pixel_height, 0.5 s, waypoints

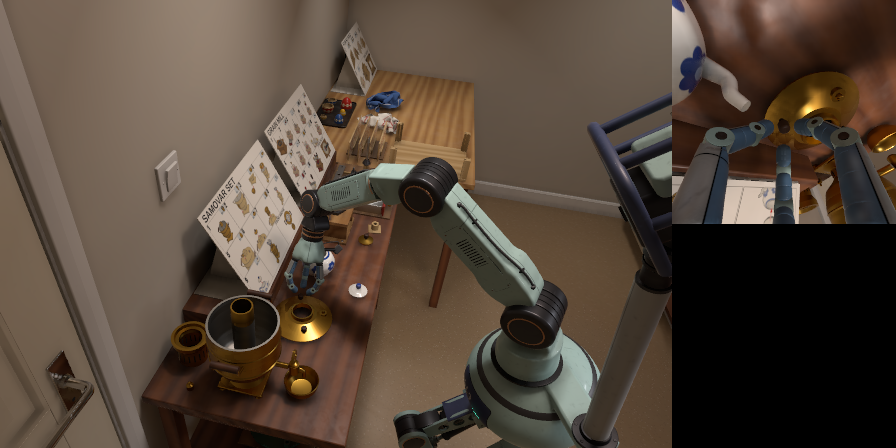R -34 980 985, -13 94 -32, -6 -33 -94, 28, tips 0 -22 146, 20 11 147, -19 11 147. Base. Camera 1039, 4 61 79, 100 -6 0

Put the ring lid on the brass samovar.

R300294035501499500499t500500500i499500500m501500500 B500500500
